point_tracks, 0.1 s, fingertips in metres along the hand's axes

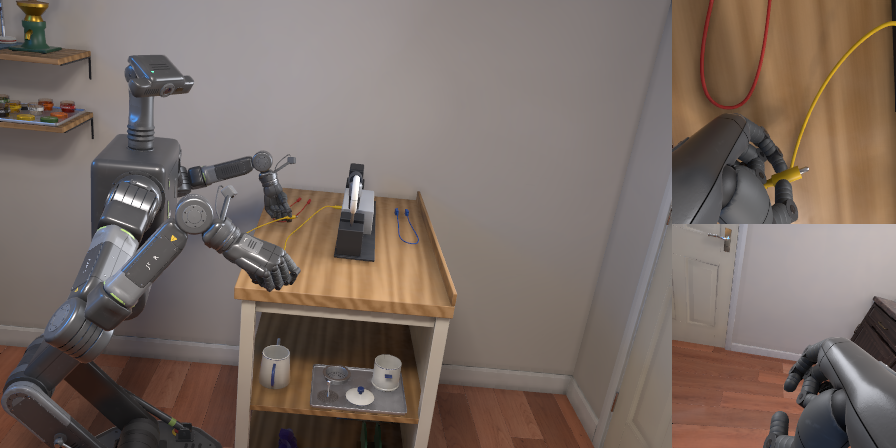R -116 122 1267, 22 77 60, 94 1 -35, 11, tips 18 28 106, 18 66 108, 6 43 75, -10 40 66, -21 39 59. L -154 -15 2188, 50 78 -39, 14 -51 -85, 0, tips 16 -37 106, 19 -57 108, 6 -46 62, -10 -43 56, -22 -42 51. Base. Camera 812, 9 -93 -35
0: (258.8, 238.9, 1.195)
1: (269.3, 284.1, 1.273)
2: (283.6, 284.7, 1.262)
3 thumb: (0.018, 0.028, 0.106)
4 index: (0.018, 0.066, 0.108)
5 middle: (0.006, 0.043, 0.075)
6 ring: (-0.010, 0.040, 0.066)
7 little: (-0.021, 0.039, 0.059)
10: (273.9, 192.2, 2.235)
11: (290.3, 217.2, 2.180)
12: (289.8, 220.3, 2.196)
13 thumb: (0.016, -0.037, 0.106)
14 index: (0.019, -0.057, 0.108)
15 middle: (0.006, -0.046, 0.062)
16 ring: (-0.010, -0.043, 0.056)
17 little: (-0.022, -0.042, 0.051)
base: (0.000, 0.000, 0.000)

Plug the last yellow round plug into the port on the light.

0: (259.2, 239.0, 1.195)
1: (269.7, 284.2, 1.272)
2: (283.9, 284.9, 1.262)
5 middle: (0.006, 0.044, 0.075)
6 ring: (-0.010, 0.040, 0.065)
10: (283.9, 200.2, 2.205)
11: (297.6, 222.5, 2.128)
12: (297.5, 226.4, 2.143)
13 thumb: (0.021, -0.060, 0.089)
14 index: (0.024, -0.034, 0.090)
15 middle: (0.006, -0.045, 0.062)
16 ring: (-0.010, -0.042, 0.056)
17 little: (-0.021, -0.041, 0.051)
